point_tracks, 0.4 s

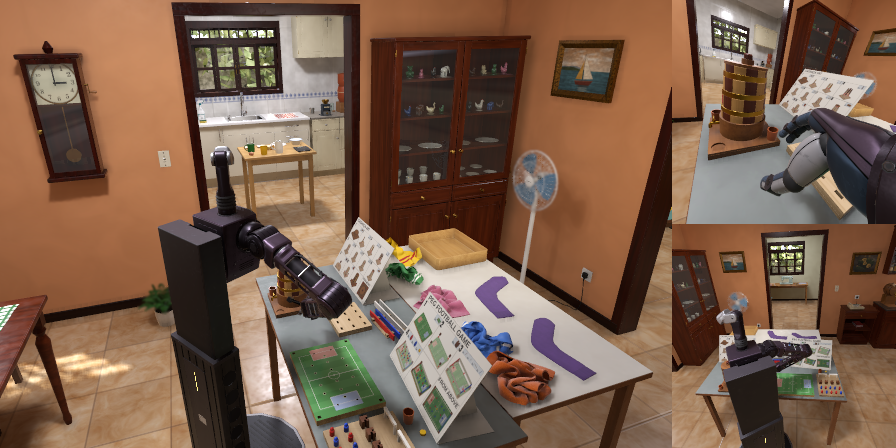R -127 333 1793, -37 56 74, 43 -60 67, 56, tips 13 5 104, 20 73 106, 5 73 106, -8 34 55, -18 33 50. Base. Camera 1127, -2 -93 -38
0: (313.6, 292.4, 1.704)
1: (299.0, 312.6, 1.767)
2: (307.9, 299.0, 1.818)
3: (0.013, 0.005, 0.104)
4: (0.020, 0.073, 0.106)
5: (0.005, 0.073, 0.106)
6: (-0.008, 0.034, 0.055)
7: (-0.018, 0.033, 0.050)
base: (0.000, 0.000, 0.000)

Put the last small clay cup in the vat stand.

0: (342.5, 300.5, 1.671)
1: (320.9, 323.4, 1.696)
2: (330.3, 315.3, 1.761)
5: (0.005, 0.074, 0.106)
6: (-0.008, 0.033, 0.055)
7: (-0.017, 0.033, 0.050)
